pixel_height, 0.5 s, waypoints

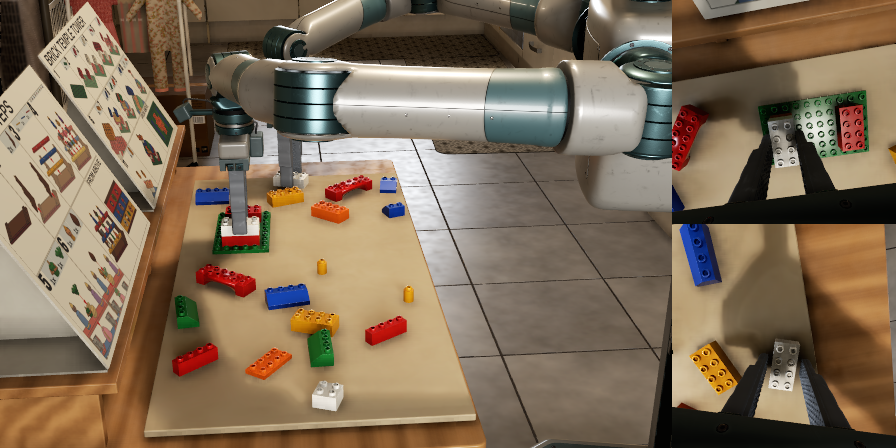R -101 681 1758, 0 100 0, 27 0 96, 44. L -175 655 1478, -1 100 1, -4 -1 100, 30. Base. Camera 711, -1 41 91, 100 2 0

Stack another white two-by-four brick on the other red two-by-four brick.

R290175030500500500472 L239229042500500500485 B500500500
